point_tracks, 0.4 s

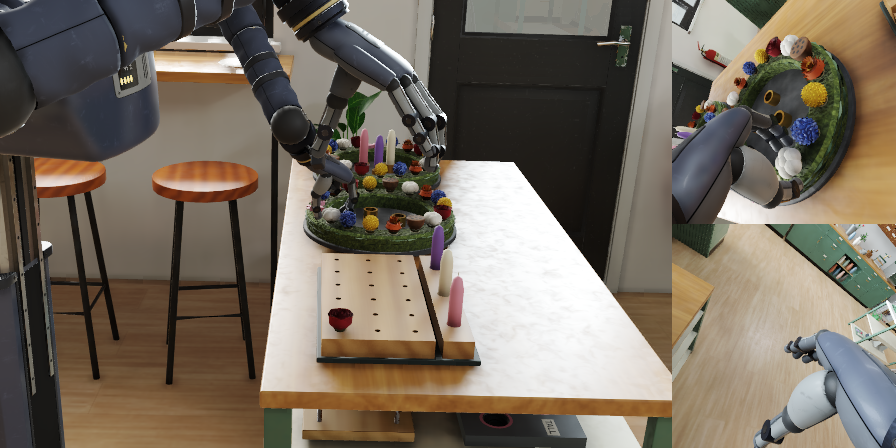R 40 -75 874, -3 94 35, 98 9 -15, 96, tips 15 -12 123, 21 106 124, 4 106 125, -13 107 122, -28 104 102. L -9 -24 1726, -12 85 51, -91 11 -40, 41, tips 15 -18 125, 24 -73 126, 6 -75 125, -10 -43 56, -22 -41 51. Base. Camera 640, 3 -94 -34
0: (379.7, 31.8, 0.833)
1: (318.6, 145.7, 0.883)
2: (430.1, 154.5, 0.865)
3: (0.015, -0.012, 0.123)
4: (0.021, 0.106, 0.124)
5: (0.004, 0.106, 0.125)
6: (-0.013, 0.107, 0.122)
7: (-0.028, 0.104, 0.102)
10: (337.8, 158.5, 1.665)
11: (317.0, 212.6, 1.714)
12: (344.2, 209.4, 1.738)
13: (0.015, -0.018, 0.125)
14: (0.024, -0.073, 0.126)
15: (0.006, -0.075, 0.125)
16: (-0.010, -0.043, 0.056)
17: (-0.022, -0.041, 0.051)
base: (0.000, 0.000, 0.000)

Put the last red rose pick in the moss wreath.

0: (379.8, 31.7, 0.833)
1: (318.7, 145.7, 0.883)
2: (430.2, 154.4, 0.865)
10: (337.8, 155.7, 1.662)
11: (315.4, 210.0, 1.710)
12: (345.6, 206.5, 1.737)
13: (0.015, -0.016, 0.124)
14: (0.024, -0.078, 0.126)
15: (0.006, -0.078, 0.125)
16: (-0.010, -0.041, 0.063)
17: (-0.022, -0.040, 0.056)
